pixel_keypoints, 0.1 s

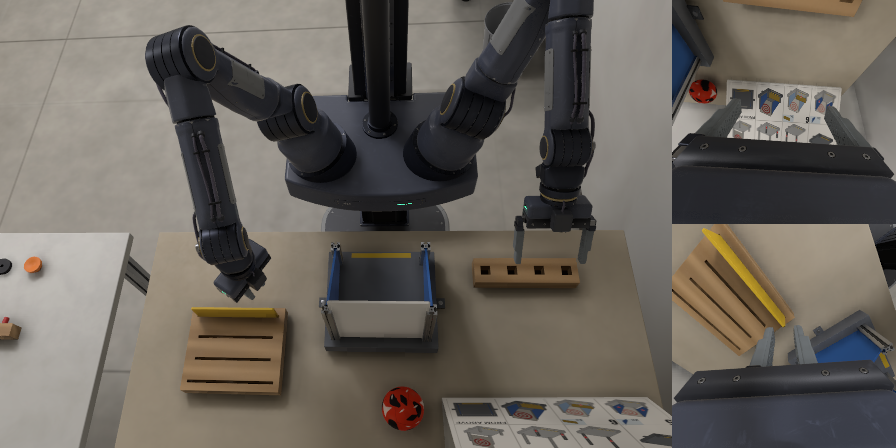R -170 133 1141, 10 45 89, 56 -76 32, 25. L 414 63 1059, 6 89 46, 99 -1 -10, 110. Base. Camera 2072, -9 -46 -89

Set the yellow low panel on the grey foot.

R392566510403613508412586510 L719463500 B500500500
